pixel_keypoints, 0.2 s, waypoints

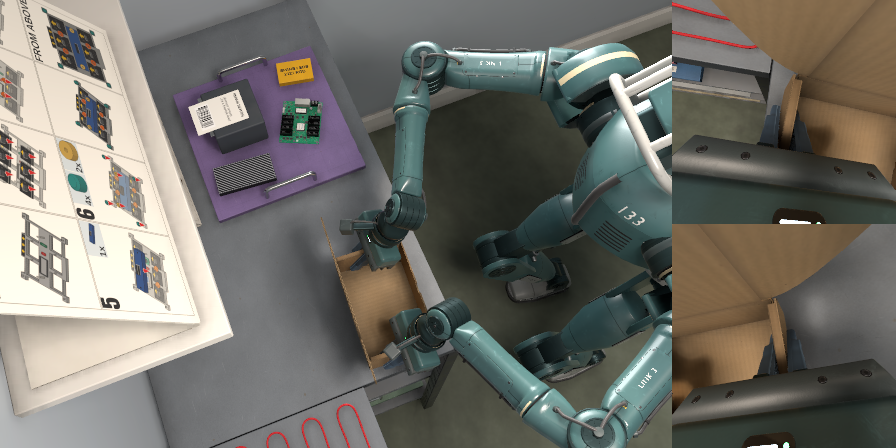R 39 77 1533, -42 48 77, -33 -87 36, 10. L 102 261 1455, -44 47 76, -30 -88 37, 13. Base. Camera 2301, -4 -37 -93

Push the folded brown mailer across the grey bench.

R545514502519562502515547500 L583670509548686510555718507 B500500500
